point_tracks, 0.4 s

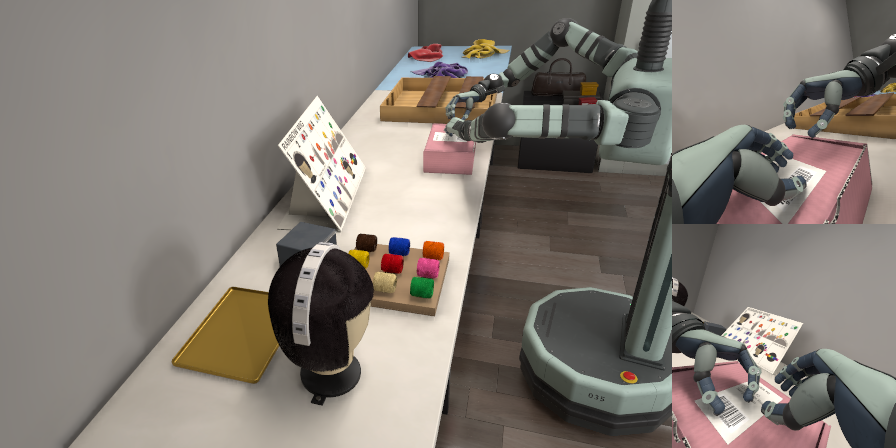R 427 -375 1798, -31 94 -14, -92 -33 -20, 25, tips 13 21 104, 18 58 105, 3 58 105, -10 59 102. L 428 -316 1770, 29 20 93, 73 59 -36, 24, tips 13 -22 104, 18 -58 105, 3 -58 105, -10 -59 102. Base. Camera 769, -8 -85 -51
0: (466.0, 85.2, 1.815)
1: (462.2, 118.5, 1.802)
2: (451.1, 113.7, 1.793)
3: (0.013, 0.021, 0.104)
4: (0.018, 0.058, 0.105)
5: (0.003, 0.058, 0.105)
6: (-0.010, 0.059, 0.102)
10: (456.4, 117.8, 1.658)
11: (464.1, 134.9, 1.763)
12: (453.8, 128.2, 1.778)
13: (0.013, -0.022, 0.104)
14: (0.018, -0.058, 0.105)
15: (0.003, -0.058, 0.105)
16: (-0.010, -0.059, 0.102)
base: (0.000, 0.000, 0.000)

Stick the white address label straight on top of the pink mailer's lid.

0: (448.2, 97.6, 1.827)
1: (452.9, 129.6, 1.801)
2: (441.4, 127.0, 1.790)
3: (0.012, 0.020, 0.104)
10: (453.8, 119.8, 1.641)
11: (463.6, 136.7, 1.743)
12: (452.3, 130.2, 1.761)
13: (0.012, -0.019, 0.104)
16: (-0.011, -0.060, 0.102)
